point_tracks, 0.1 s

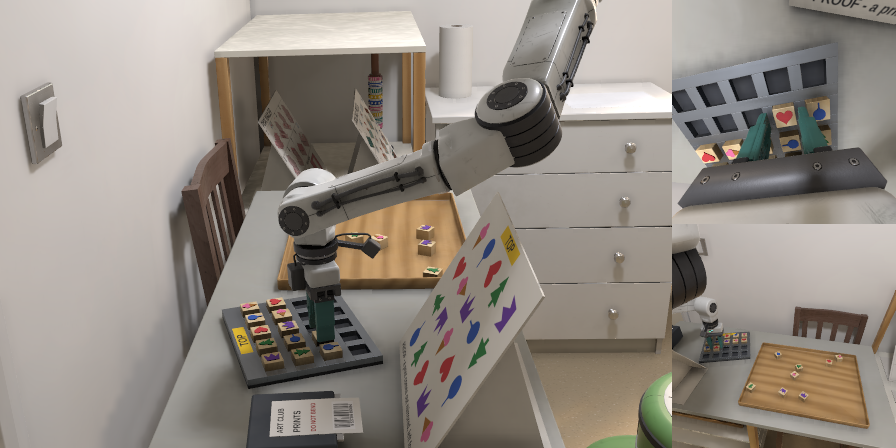R -24 166 1296, 5 93 37, 27 34 -90, 40. Base. Camera 660, -3 -93 -36
0: (315.9, 257.9, 1.252)
1: (316.0, 316.9, 1.323)
2: (325.3, 333.7, 1.269)
base: (0.000, 0.000, 0.000)

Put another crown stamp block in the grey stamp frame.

0: (319.3, 234.7, 1.251)
1: (320.7, 294.9, 1.322)
2: (327.5, 311.1, 1.267)
